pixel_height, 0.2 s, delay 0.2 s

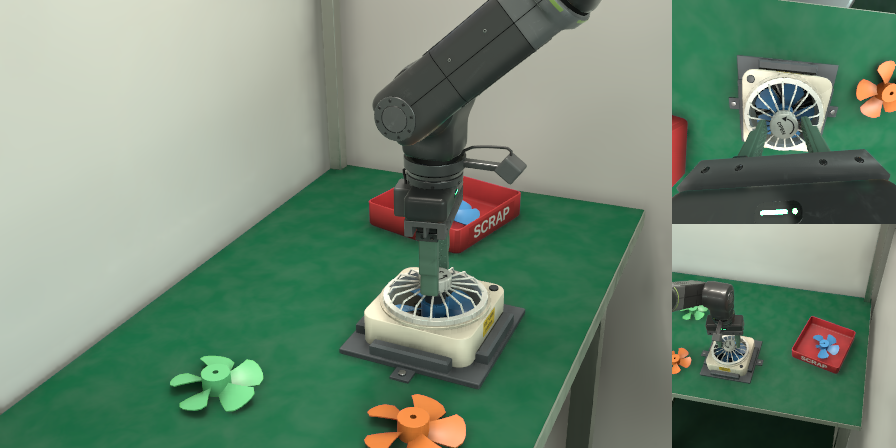R 94 499 891, 0 100 0, -30 0 -95, 49. Camera 584, -2 43 90, 100 5 0

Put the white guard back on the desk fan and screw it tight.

R436233138509445506542
